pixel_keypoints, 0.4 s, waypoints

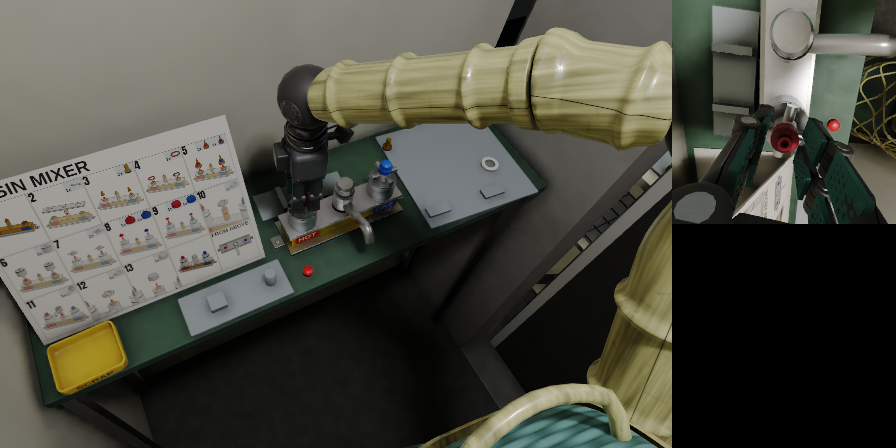R -59 -53 864, -9 54 84, 25 83 -50, 32. Base. Camera 832, 8 -54 -84

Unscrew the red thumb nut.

R469388500468444495464465505 B500500500
